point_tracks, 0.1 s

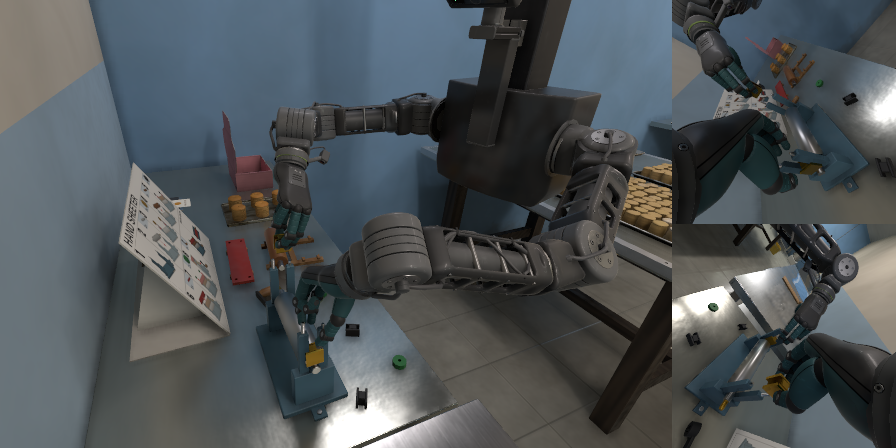R -103 29 696, -40 87 28, 39 44 -81, 14, tips 15 31 124, 25 60 126, 7 61 125, -10 43 56. L -33 162 570, -35 89 30, 44 44 -78, 36, tips 15 -22 124, 24 -74 125, 6 -72 125, -10 -41 63. Base. Camera 588, 3 -88 -48
0: (304.6, 181.0, 0.662)
1: (278.3, 233.9, 0.710)
2: (283.1, 242.4, 0.682)
3: (0.015, 0.031, 0.124)
4: (0.025, 0.060, 0.126)
5: (0.007, 0.061, 0.125)
6: (-0.010, 0.043, 0.056)
10: (340.8, 261.0, 0.534)
11: (321.0, 339.5, 0.548)
12: (306.6, 315.5, 0.592)
13: (0.015, -0.022, 0.124)
14: (0.024, -0.074, 0.125)
15: (0.006, -0.072, 0.125)
16: (-0.010, -0.041, 0.063)
base: (0.000, 0.000, 0.000)

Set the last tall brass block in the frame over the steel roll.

0: (304.1, 181.0, 0.662)
1: (278.7, 235.6, 0.704)
2: (281.5, 240.6, 0.688)
3: (0.018, 0.055, 0.114)
4: (0.022, 0.047, 0.121)
5: (0.006, 0.051, 0.120)
10: (339.8, 238.9, 0.512)
11: (326.9, 320.2, 0.534)
12: (307.8, 298.2, 0.572)
14: (0.024, -0.071, 0.125)
15: (0.006, -0.071, 0.125)
16: (-0.010, -0.040, 0.066)
